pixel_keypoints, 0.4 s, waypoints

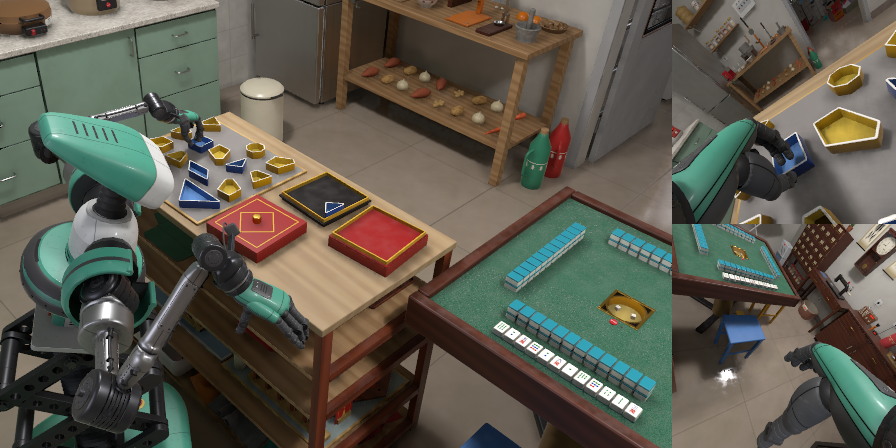R -123 204 1305, -5 80 59, 100 8 -2, 96, tips 15 -12 123, 21 106 124, 4 106 125, -13 107 122, -28 104 102. L -475 -281 2292, 5 72 70, -57 59 -57, 14, tips 15 -32 125, 24 -61 125, 7 -61 126, -10 -40 66, -21 -39 59. Base. Camera 1194, 6 -81 -58

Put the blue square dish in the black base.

R435587500 L351336504354386503363375505t500500500i500500500m500500500r500500500l500500499 B500500500
